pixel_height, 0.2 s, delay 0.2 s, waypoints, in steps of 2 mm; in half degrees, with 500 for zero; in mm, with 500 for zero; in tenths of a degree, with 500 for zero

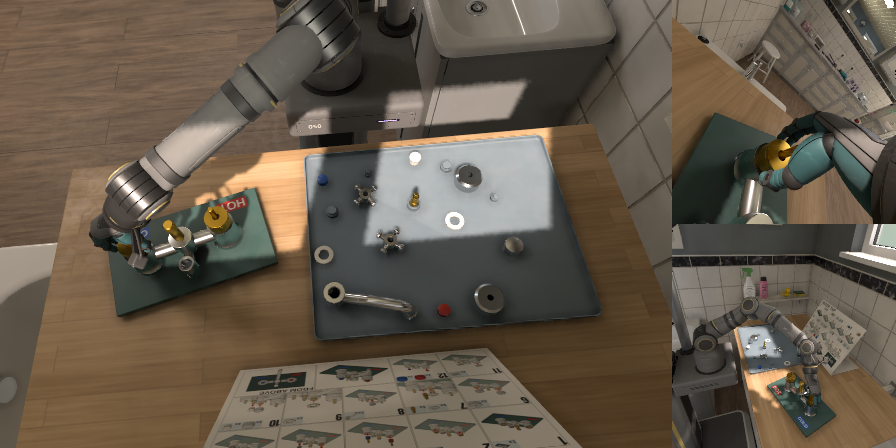R -375 668 269, 1 100 0, -99 1 12, 46, tips 14 9 105, 21 68 106, 5 68 105. Base. Camera 1600, -3 91 41, 100 3 0

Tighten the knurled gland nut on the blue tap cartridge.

R130244465500397500499t500501500i500501500m500500500 B501500500
